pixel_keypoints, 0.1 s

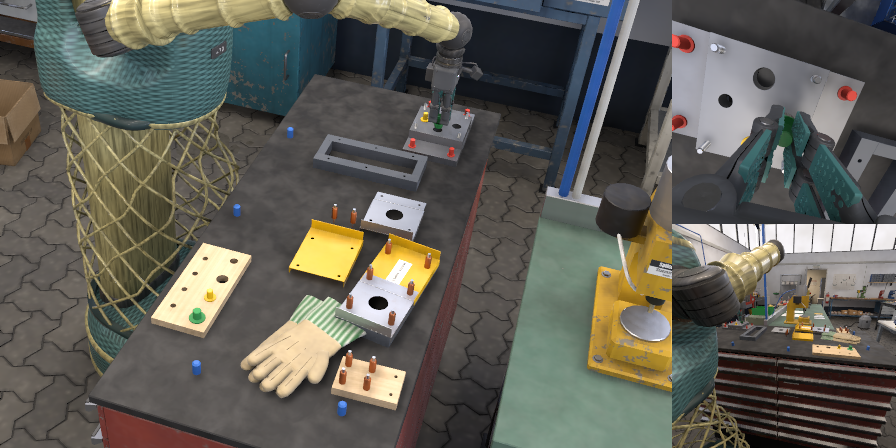R 262 -275 2181, -6 79 62, -31 57 -76, 12. Base. Camera 1214, 7 -78 -62

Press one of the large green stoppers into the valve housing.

R609276502604337500602342504 B500500500
